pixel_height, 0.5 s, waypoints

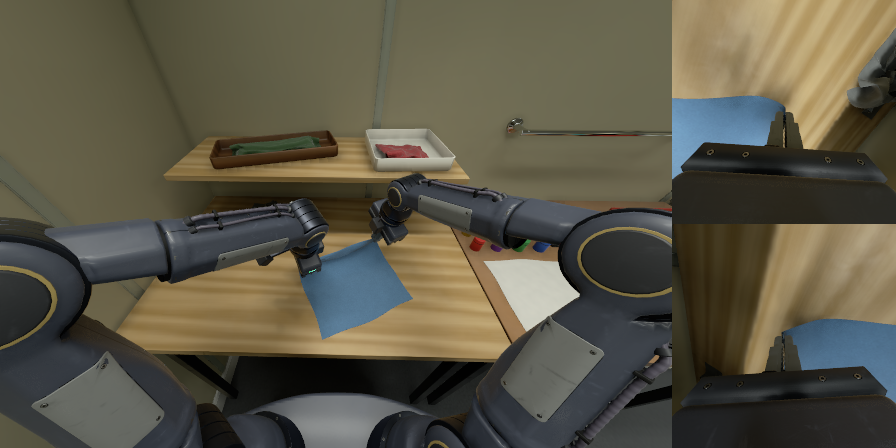R 120 478 469, -15 93 32, 40 36 -85, 2. L -88 478 372, -14 93 33, -39 -36 85, 2. Base. Head 0 42. Camera 550, 0 67 74, 100 0 0

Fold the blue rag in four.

R382240085498502500502 L305267085498502500502 B500500500 E500500
